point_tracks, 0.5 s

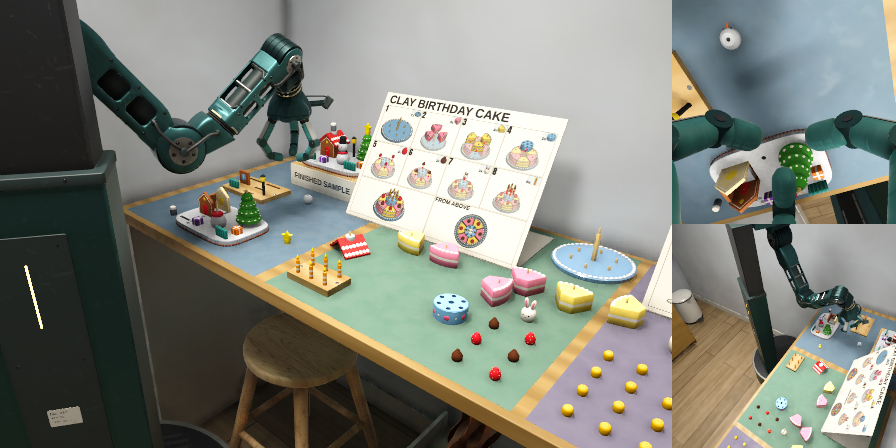R -100 -143 1203, 0 92 40, -8 40 -91, 35, tips 0 -26 136, 22 13 136, -23 13 136. Base. Camera 498, 0 -91 -41
0: (288.3, 104.6, 1.155)
1: (292.0, 155.3, 1.228)
2: (288.2, 162.5, 1.178)
3: (0.000, -0.026, 0.136)
4: (0.022, 0.013, 0.136)
5: (-0.023, 0.013, 0.136)
base: (0.000, 0.000, 0.000)

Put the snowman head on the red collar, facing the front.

0: (288.9, 104.8, 1.152)
1: (292.5, 155.5, 1.226)
2: (288.7, 162.8, 1.176)
4: (0.022, 0.012, 0.136)
base: (0.021, 0.001, 0.077)
